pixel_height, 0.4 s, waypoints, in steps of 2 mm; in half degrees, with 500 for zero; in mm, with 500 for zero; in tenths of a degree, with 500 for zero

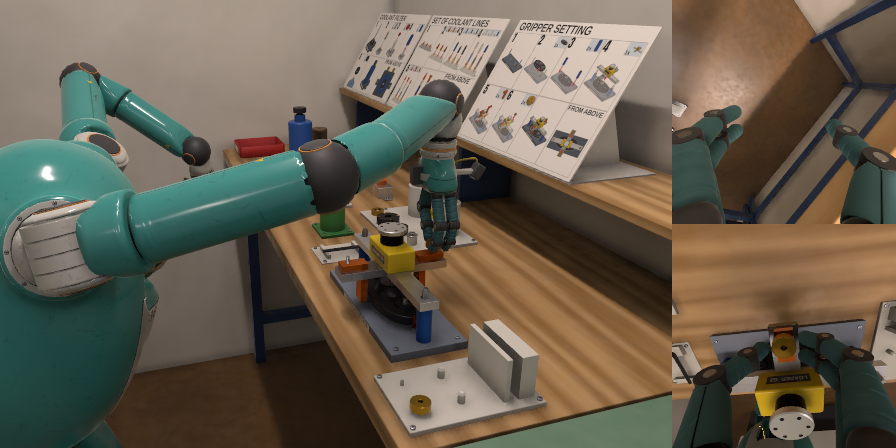R 165 392 973, 0 100 0, 24 0 -97, 31, tips 0 -25 146, 12 24 147, -12 23 147. L -324 561 1502, 8 94 34, 53 -33 78, 94, tips 0 56 146, 12 -54 147, -12 -55 147. Base. Camera 1417, 0 35 94, 100 1 0

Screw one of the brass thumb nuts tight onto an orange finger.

R433237513500389500501t500500500i500500500m500500500 L216224428500500500501t500500500i500500500m500499500 B500500500
